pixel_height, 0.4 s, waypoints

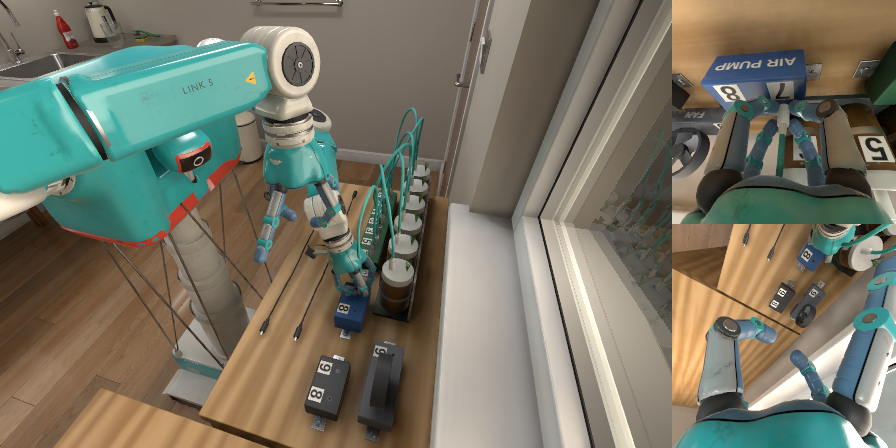R -57 315 367, 4 99 -10, 88 -8 -47, 25, tips 0 -19 111, 96 0 109, 0 19 111, -96 0 109. L 34 609 477, 33 93 -18, -34 29 90, 20, tips 0 16 122, 16 0 122, 0 -17 122, -16 0 122. Base. Camera 672, -2 66 75, 100 4 0

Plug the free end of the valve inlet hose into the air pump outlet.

R303222357t500500500i500500500m500500501r500500500 L359287063500500500561t500536499i527500501m500474501r473500502 B500500500
